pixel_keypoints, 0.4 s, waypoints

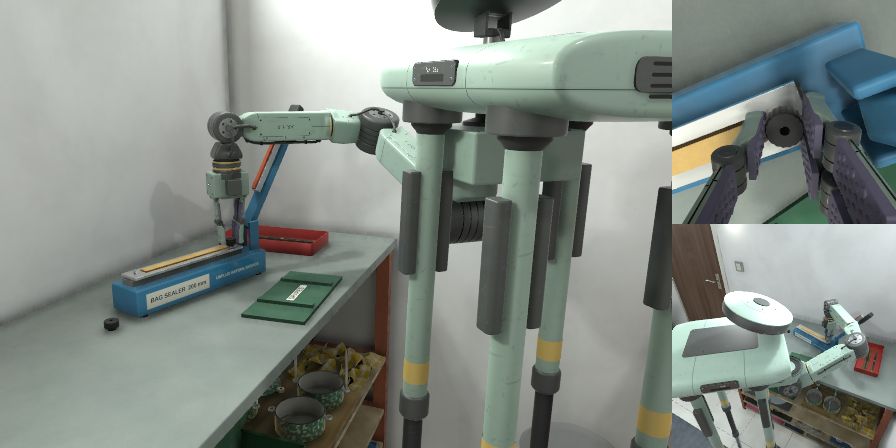R -245 25 1279, -1 97 24, 86 -12 50, 24. Base. Camera 436, 1 -97 -24

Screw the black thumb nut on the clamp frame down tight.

R391438498382518495406513502
